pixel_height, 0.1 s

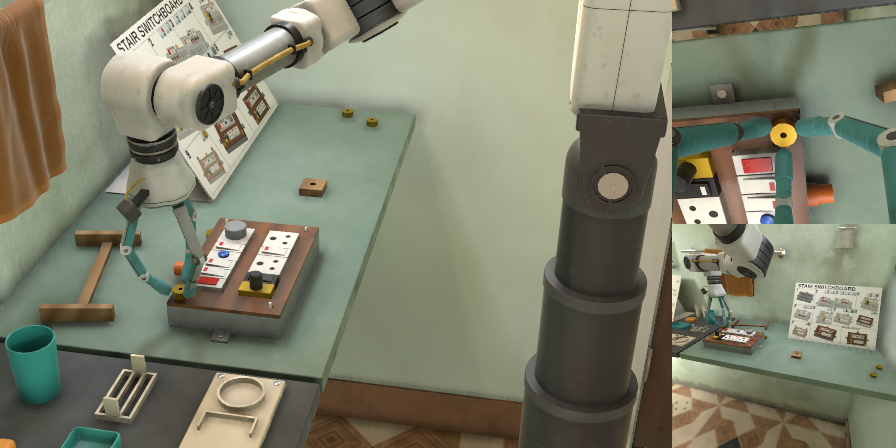R -213 720 1111, 5 100 8, -67 -2 74, 23, tips 0 -18 199, 15 9 199, -16 9 199. Base. Camera 779, 0 49 87, 100 1 0

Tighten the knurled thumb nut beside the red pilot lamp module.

R178283059494432498504t500499500i503501500m498501500 B500500500
